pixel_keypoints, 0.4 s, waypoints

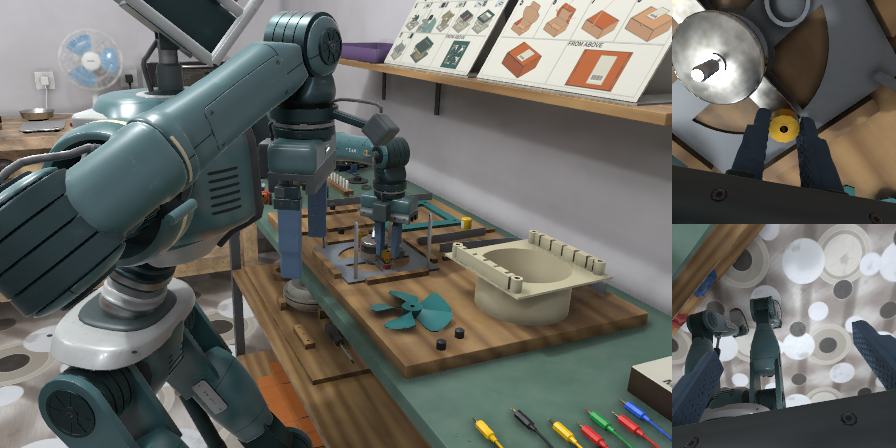R -33 23 649, -1 94 33, -18 32 -93, 110. L 109 56 1255, 0 95 33, 85 17 -49, 24. Base. Camera 1333, 1 -95 -33

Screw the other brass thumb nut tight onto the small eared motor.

R467366500 L552456500552540501549535499 B500500500
